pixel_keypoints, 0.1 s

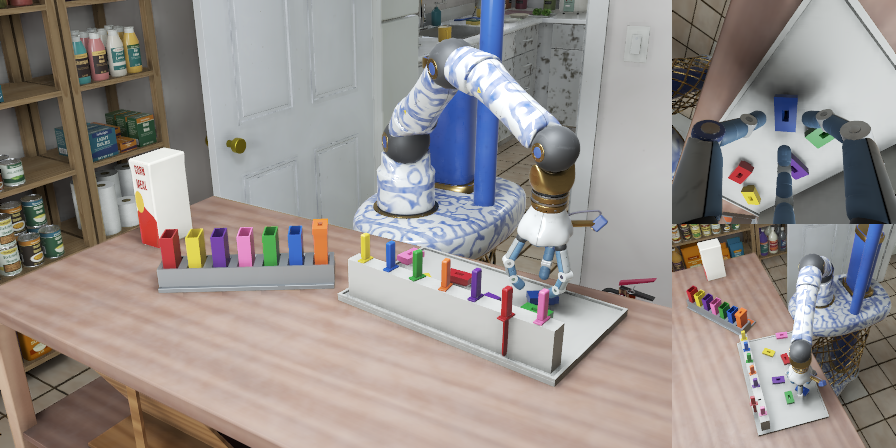R 357 101 1267, 3 88 47, -52 42 -75, 47, tips 0 -32 146, 27 16 146, -27 16 146. Base. Camera 1611, -4 -92 -38

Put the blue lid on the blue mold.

R708494501706570502693599499t500500500i500500500m501500500 B500500500
